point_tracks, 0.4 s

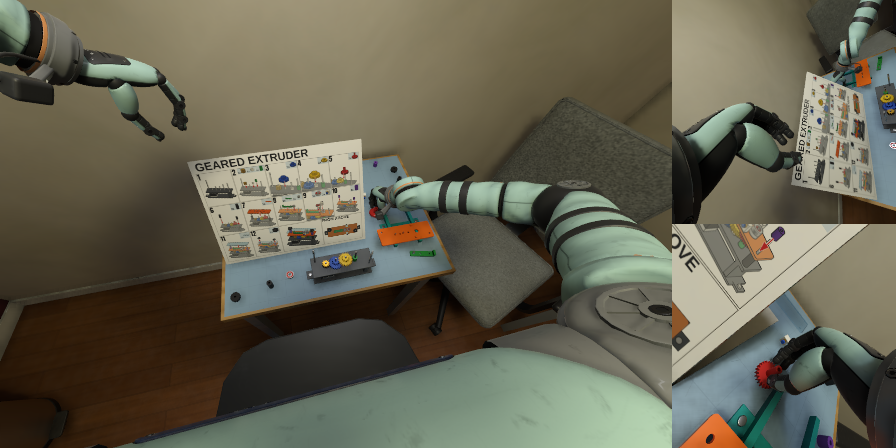R 131 -52 797, -2 53 85, -38 -79 48, 16, tips 13 25 105, 20 53 106, 6 54 106. L -255 -146 371, -1 52 85, -59 69 -43, 20, tips 13 -23 105, 20 -56 105, 5 -56 105. Base. Head -13 54. Camera 679, 1 -53 -85
0: (381.9, 182.3, 0.695)
1: (377.8, 211.3, 0.788)
2: (372.7, 202.9, 0.805)
3: (0.013, 0.025, 0.105)
4: (0.020, 0.053, 0.106)
5: (0.006, 0.054, 0.106)
10: (104.0, 32.4, 0.269)
11: (154.6, 133.3, 0.362)
12: (178.1, 119.6, 0.380)
13: (0.013, -0.023, 0.105)
14: (0.020, -0.056, 0.105)
15: (0.005, -0.056, 0.105)
base: (0.000, 0.000, 0.000)
head: (-0.221, 0.950)

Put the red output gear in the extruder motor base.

0: (381.7, 183.1, 0.697)
1: (376.4, 210.0, 0.794)
2: (373.6, 205.3, 0.803)
3: (0.013, 0.032, 0.105)
4: (0.020, 0.041, 0.106)
5: (0.006, 0.044, 0.106)
10: (103.7, 32.3, 0.268)
11: (154.4, 133.4, 0.362)
12: (178.2, 119.5, 0.380)
15: (0.005, -0.055, 0.105)
head: (-0.222, 0.948)
